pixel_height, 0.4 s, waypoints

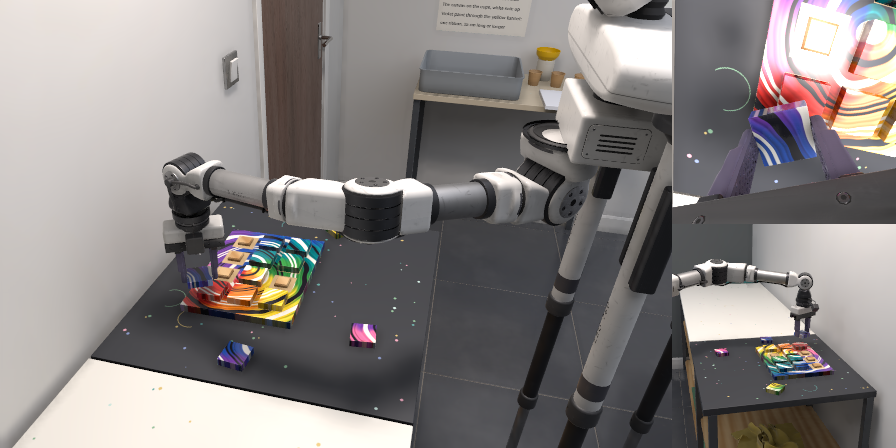R -258 669 886, 0 100 0, 97 0 25, 49. Base. Camera 749, 1 52 85, 100 -3 0

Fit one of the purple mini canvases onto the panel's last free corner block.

R224243080500433500499 B500500500
